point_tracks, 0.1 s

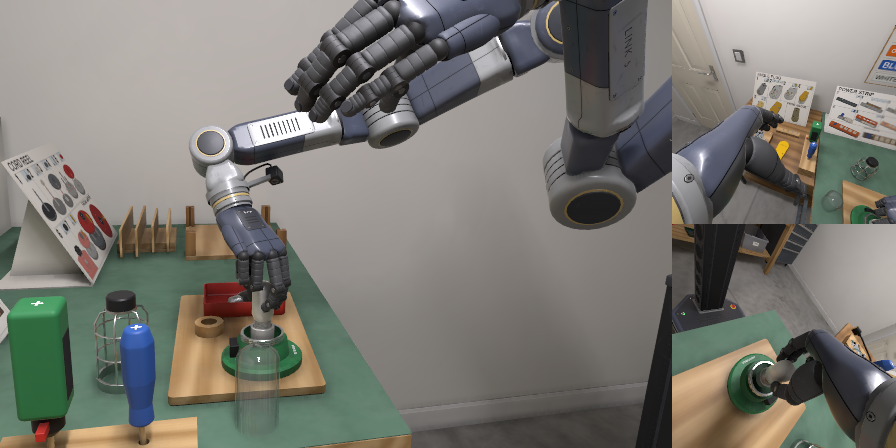R -110 111 812, -4 97 23, 70 20 -69, 29, tips 15 23 125, 24 68 126, 6 66 125, -10 41 66, -21 39 60. L 12 -107 445, -56 65 52, 63 -8 77, 96, tips 15 12 123, 21 -106 124, 4 -106 125, -13 -107 122, -28 -104 102. Base. Camera 423, 5 -97 -23
0: (262.8, 219.2, 0.785)
1: (252.1, 292.2, 0.829)
2: (271.7, 301.6, 0.795)
3: (0.015, 0.023, 0.125)
4: (0.024, 0.068, 0.126)
5: (0.006, 0.066, 0.125)
6: (-0.010, 0.041, 0.066)
7: (-0.021, 0.039, 0.060)
10: (446.1, -37.7, 0.383)
11: (388.6, 99.9, 0.490)
12: (302.4, 85.0, 0.400)
13: (0.015, 0.012, 0.123)
14: (0.021, -0.106, 0.124)
15: (0.004, -0.106, 0.125)
16: (-0.013, -0.107, 0.122)
17: (-0.028, -0.104, 0.102)
base: (0.000, 0.000, 0.000)

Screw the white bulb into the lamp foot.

0: (262.6, 219.4, 0.785)
1: (255.1, 293.7, 0.825)
2: (268.3, 300.1, 0.802)
3: (0.015, 0.030, 0.123)
4: (0.024, 0.063, 0.125)
5: (0.006, 0.065, 0.125)
6: (-0.010, 0.041, 0.065)
10: (446.1, -37.9, 0.384)
11: (388.8, 99.6, 0.491)
12: (302.7, 84.7, 0.401)
